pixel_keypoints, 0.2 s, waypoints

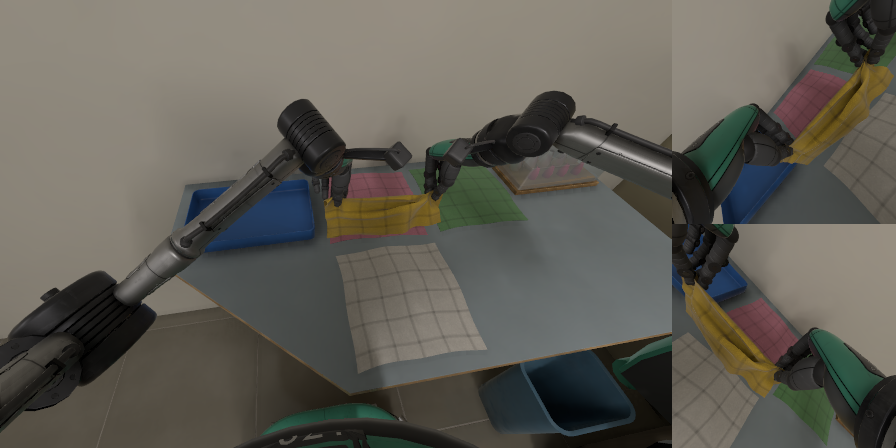R 194 -67 540, -1 64 77, -40 -71 59, 1, tips 14 37 126, 20 53 126, 4 53 127, -13 48 122, -28 49 109. L 6 -51 520, 0 64 77, -19 76 -63, 0, tips 14 -40 125, 22 -51 126, 4 -51 126, -12 -47 122, -28 -49 110. Base. Head -9 46. Camera 539, 1 -65 -76

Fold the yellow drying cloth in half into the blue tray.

R592360494578446497574439491t502524491i499486495m501492496r500500500l500500500 L477370490480458491482448491t503480492i498512495m501505497r500500500l500500500 B500500500 E499500
